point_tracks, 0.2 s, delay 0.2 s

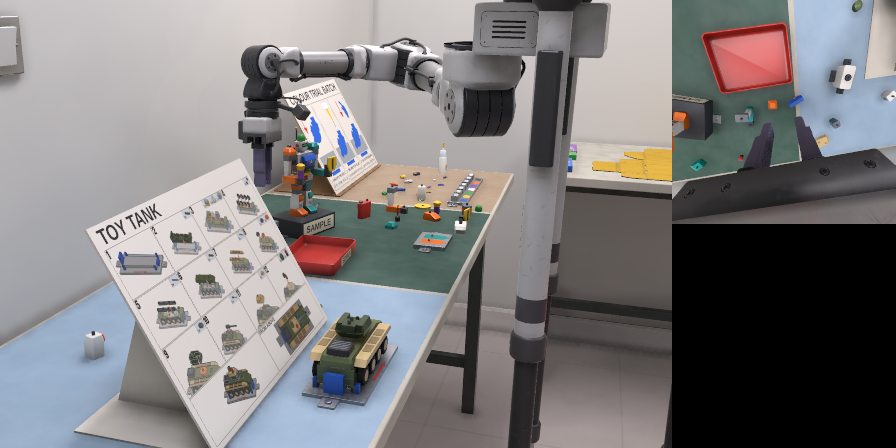R -143 -87 1526, -2 98 17, -19 17 -97, 30. Base. Camera 520, 1 -96 -28
0: (261.8, 116.4, 1.505)
1: (265.4, 176.9, 1.550)
2: (258.1, 179.8, 1.501)
base: (0.000, 0.000, 0.000)

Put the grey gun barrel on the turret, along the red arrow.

0: (248.3, 104.6, 1.609)
1: (255.1, 162.1, 1.649)
2: (240.4, 163.5, 1.606)
